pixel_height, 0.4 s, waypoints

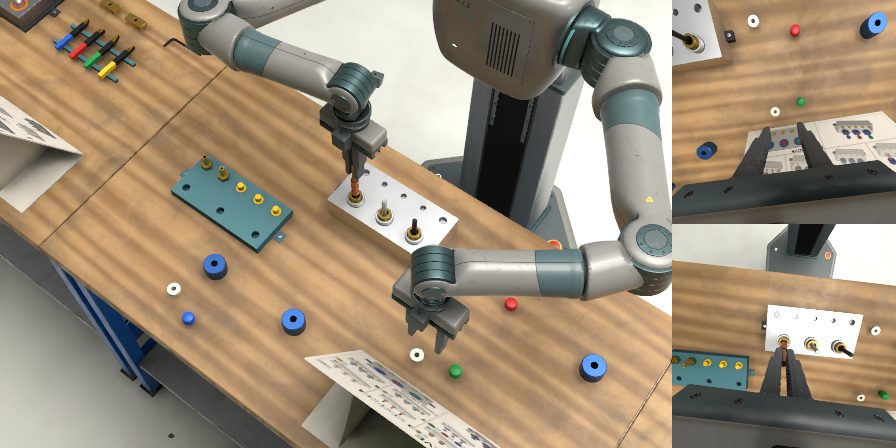R -27 1525 1010, 0 100 0, 76 0 -65, 9. L 99 1540 653, 0 100 0, 78 0 -62, 48. Base. Camera 1701, -4 86 50, 100 4 0

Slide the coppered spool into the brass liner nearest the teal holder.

R354169172500502500491 L426336161500500501500 B501500500
